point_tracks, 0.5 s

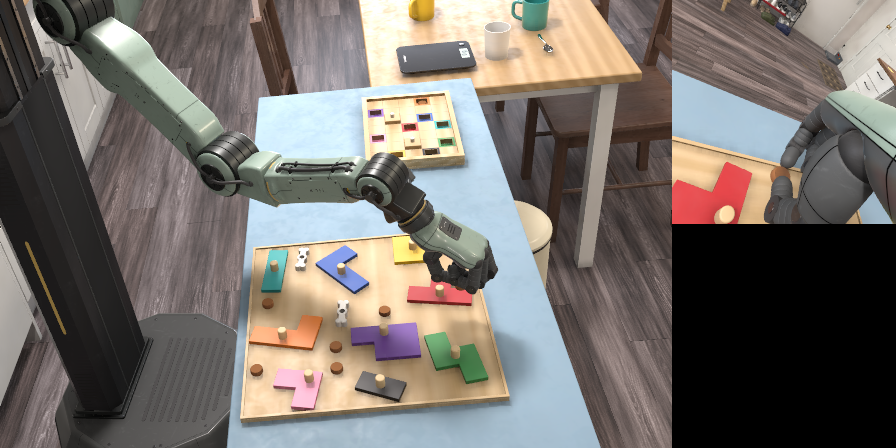R 224 110 1417, 12 79 60, 94 11 -33, 4, tips 22 37 129, 24 69 131, 8 52 85, -13 49 76. Base. Camera 1848, -9 -78 -61
0: (459.9, 232.3, 1.344)
1: (454.6, 284.2, 1.421)
2: (468.2, 286.1, 1.413)
3: (0.022, 0.037, 0.129)
4: (0.024, 0.069, 0.131)
5: (0.008, 0.052, 0.085)
6: (-0.013, 0.049, 0.076)
base: (0.000, 0.000, 0.000)

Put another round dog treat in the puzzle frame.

0: (457.2, 186.2, 1.426)
1: (452.5, 238.4, 1.500)
2: (464.0, 237.4, 1.499)
3: (0.022, 0.039, 0.128)
4: (0.024, 0.067, 0.130)
